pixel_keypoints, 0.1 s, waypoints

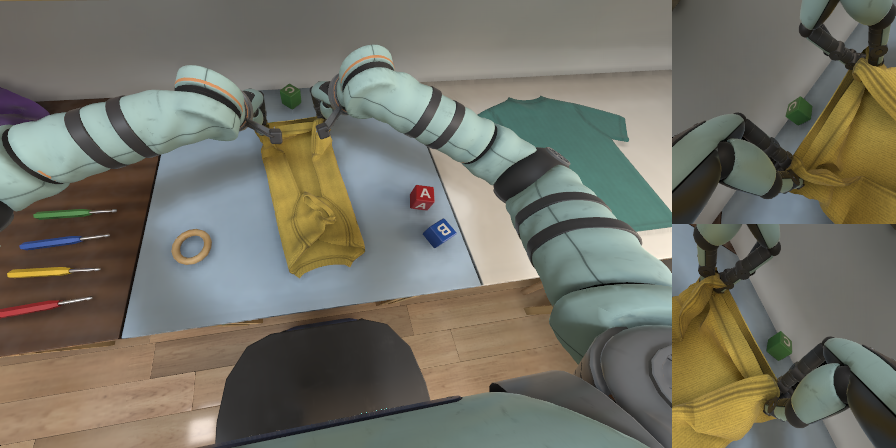R -29 -235 502, -7 21 98, -54 -83 14, 1, tips 12 28 105, 16 42 105, 3 42 106. L -159 -209 483, -8 20 98, -6 98 -21, 0, tips 12 -31 105, 17 -42 105, 3 -42 105. Base. Head -9 49. Camera 439, 4 -41 -91

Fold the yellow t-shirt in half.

R491276438493355451486341454t503518493i501487495m501493496 L407293434425367452426354452t502482492i499514495m501506497 B499500500 E500498
